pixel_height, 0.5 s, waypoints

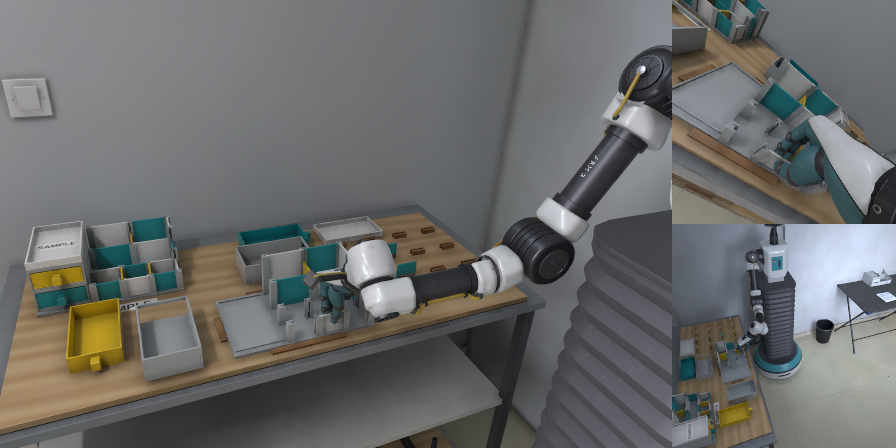R 14 628 846, -3 100 7, -39 -7 92, 1, tips 15 37 124, 24 53 126, 7 53 126, -10 42 56, -22 42 51. Base. Camera 692, 2 44 90, 100 -3 0

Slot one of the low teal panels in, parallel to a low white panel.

R331314064500500500516t500494500i500509499m500509499r500498506l500498504 B500500500
